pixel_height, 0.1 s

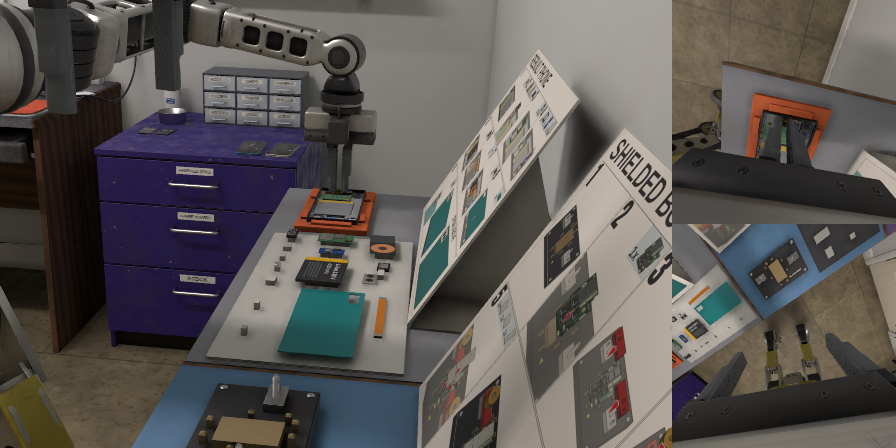R -166 109 617, 0 100 0, -45 0 -89, 110. L 17 368 1241, 0 100 -1, 99 0 -12, 9. Base. Camera 394, 1 33 94, 100 -3 0

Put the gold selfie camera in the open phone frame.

L338183026499499500515
